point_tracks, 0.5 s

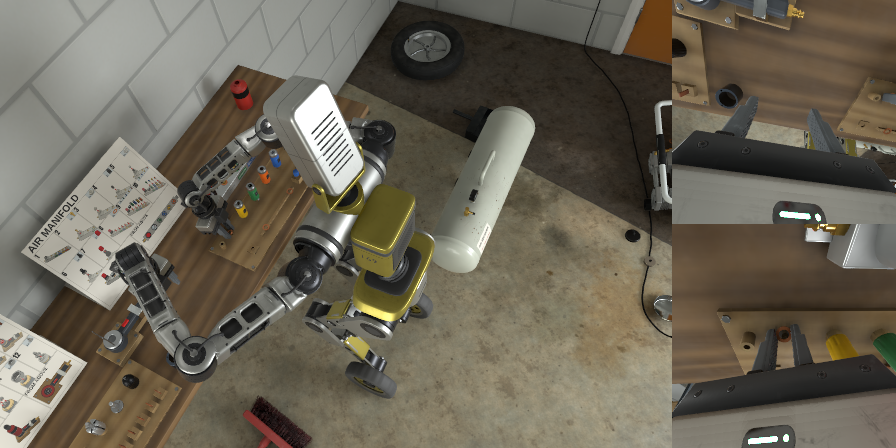R -334 23 1673, 35 51 79, 23 -86 46, 20. L -452 184 1439, 12 50 86, 46 -80 40, 70. Base. Camera 2234, -12 -50 -86
0: (206.7, 209.7, 1.579)
1: (225.3, 235.9, 1.664)
2: (229.4, 224.7, 1.682)
10: (147.0, 273.3, 1.336)
11: (175.3, 278.0, 1.457)
12: (155.8, 306.4, 1.421)
base: (0.000, 0.000, 0.000)

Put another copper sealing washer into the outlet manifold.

0: (204.6, 195.9, 1.550)
1: (222.4, 222.0, 1.639)
2: (225.6, 213.7, 1.653)
10: (146.9, 273.3, 1.335)
11: (175.3, 277.9, 1.457)
12: (155.7, 306.3, 1.421)
